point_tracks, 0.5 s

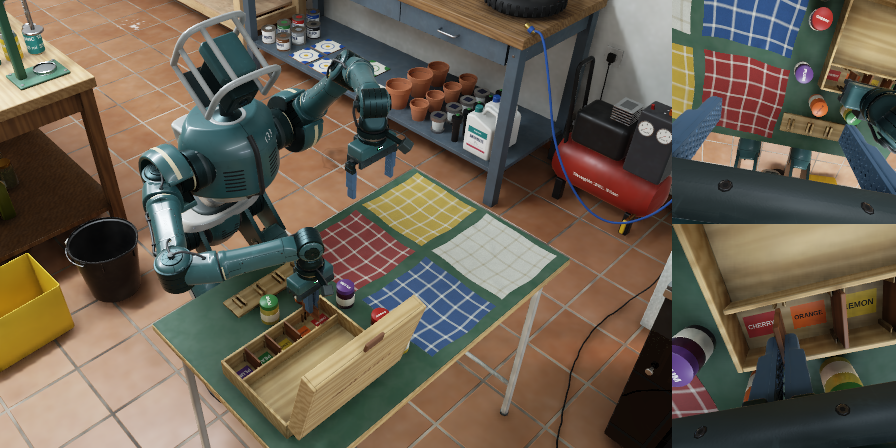R -61 202 1677, 0 75 66, -73 45 -51, 4. L 80 -97 1572, 0 76 65, -73 44 -51, 110. Base. Camera 1333, 0 -76 -65
0: (309.0, 270.6, 1.598)
1: (314.0, 302.6, 1.683)
2: (306.7, 307.5, 1.671)
10: (371.5, 137.3, 1.493)
11: (349.4, 192.9, 1.538)
12: (389.3, 169.6, 1.605)
base: (0.000, 0.000, 0.000)

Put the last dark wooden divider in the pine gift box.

0: (309.3, 273.2, 1.604)
1: (313.6, 305.3, 1.688)
2: (307.5, 309.4, 1.678)
10: (371.5, 137.3, 1.493)
11: (349.4, 192.8, 1.538)
12: (389.4, 169.6, 1.605)
